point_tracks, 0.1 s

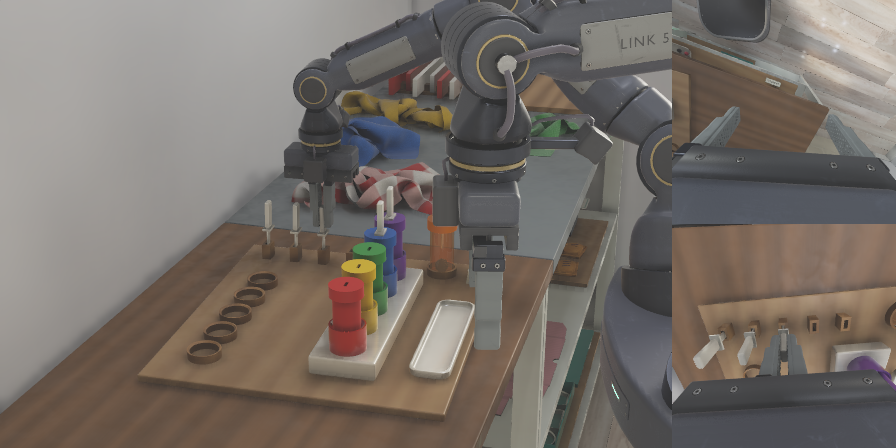R -21 -9 1809, 2 93 38, 96 8 -27, 7. L 129 68 977, 3 93 38, -7 38 -92, 110. Base. Camera 758, -2 -93 -37
0: (320.1, 146.7, 1.764)
1: (314.1, 216.7, 1.813)
2: (330.3, 218.1, 1.806)
10: (486.3, 171.7, 0.932)
11: (486.7, 336.5, 0.917)
12: (479.3, 270.6, 1.037)
base: (0.000, 0.000, 0.000)

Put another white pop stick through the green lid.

0: (319.8, 144.0, 1.762)
1: (314.2, 214.2, 1.811)
2: (329.7, 215.6, 1.804)
10: (486.1, 171.5, 0.932)
11: (486.7, 336.3, 0.917)
12: (479.3, 270.4, 1.037)
